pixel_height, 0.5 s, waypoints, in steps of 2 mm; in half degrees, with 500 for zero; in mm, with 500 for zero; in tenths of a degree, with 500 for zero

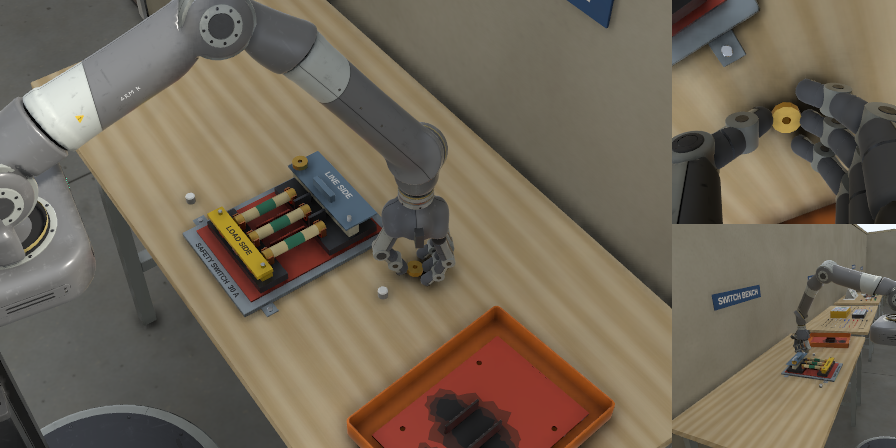R 85 1409 1128, 0 100 0, 100 0 7, 24, tips 0 -23 175, 30 19 177, 0 25 178, -30 19 177. Base. Camera 2293, -3 75 66, 100 4 0

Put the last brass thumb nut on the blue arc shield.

R411247463500491500485t500506498i500498500m500491498r500498500 B500500500
